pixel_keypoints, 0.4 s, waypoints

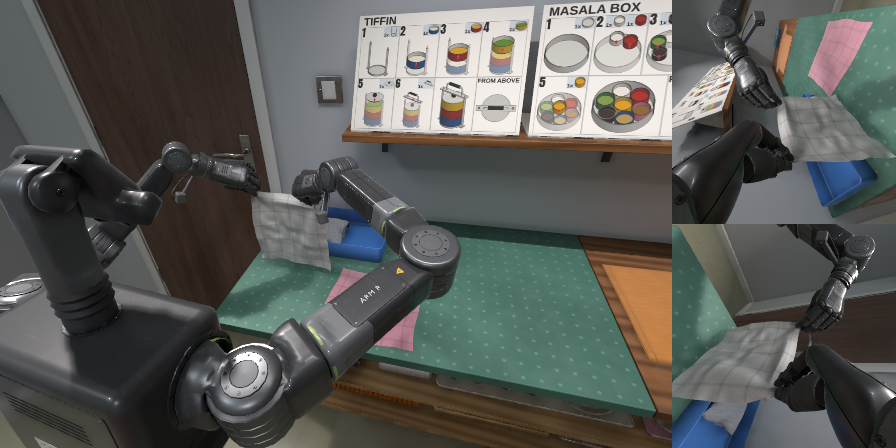R -65 -63 992, 16 28 95, -96 -19 22, 0, tips 14 41 125, 21 53 126, 4 51 126, -13 47 122, -27 49 110. L -248 -95 1036, 31 29 91, -95 -2 33, 0, tips 15 -47 125, 22 -56 127, 4 -54 125, -13 -47 122, -28 -49 109. Base. Camera 1509, -7 -83 -55

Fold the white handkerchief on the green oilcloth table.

R460466477475490480469488480t503525489i499483493m500493496r500500500l500500500 L384450477405473481413473478t504475489i498518493m500505497r501500500l500500500 B500500500
